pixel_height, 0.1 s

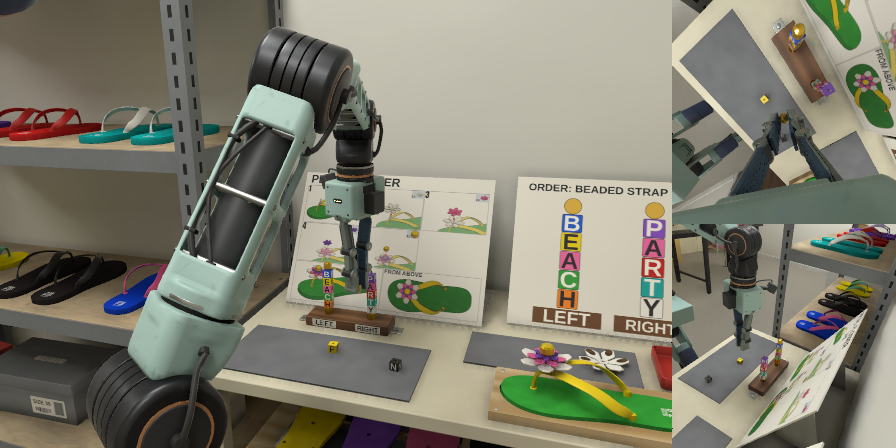R 27 372 953, 0 100 0, 64 0 77, 15. Base. Camera 502, -1 27 96, 100 3 0

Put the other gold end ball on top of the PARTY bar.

R361262151501482500495
